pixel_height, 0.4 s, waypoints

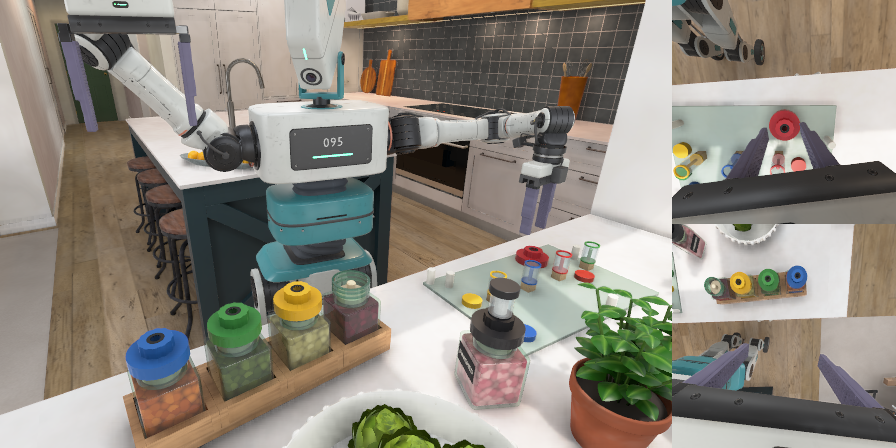R -291 92 622, 0 100 0, -94 0 -35, 128. L 492 398 924, -1 100 -1, 82 1 58, 58. Base. Camera 500, 0 39 92, 100 0 0

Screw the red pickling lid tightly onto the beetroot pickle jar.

R142119408 L533245050501501500500
